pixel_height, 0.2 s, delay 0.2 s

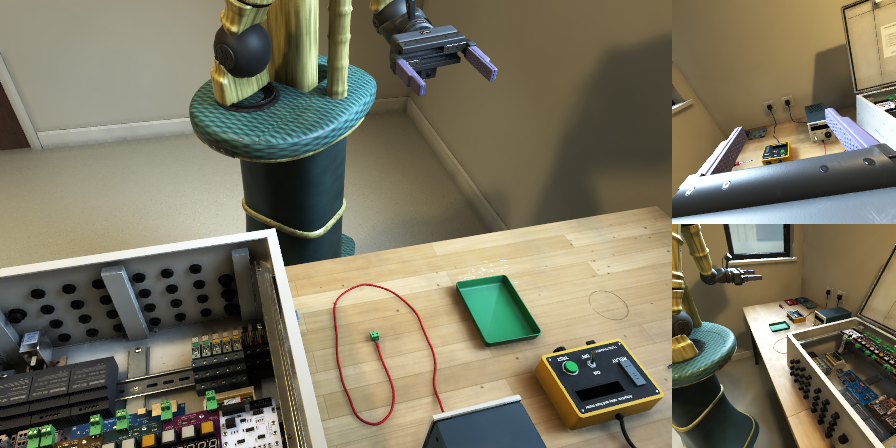R 192 331 690, 34 7 -94, -94 6 -33, 110. Camera 746, 2 68 73, 100 -3 0

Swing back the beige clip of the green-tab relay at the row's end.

R447083411504503498495
